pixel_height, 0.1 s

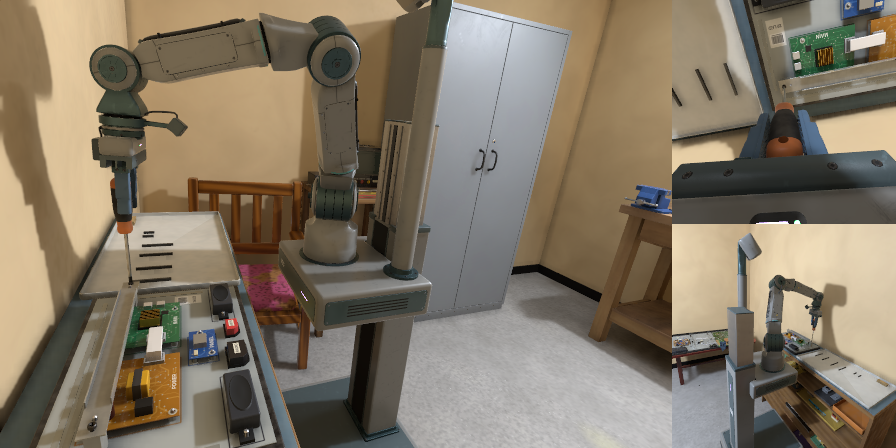R -358 195 638, -2 100 -1, 27 -1 -96, 31. Base. Camera 417, 3 30 95, 100 -9 0

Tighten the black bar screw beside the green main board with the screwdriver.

R126207216500559500491 B500500500
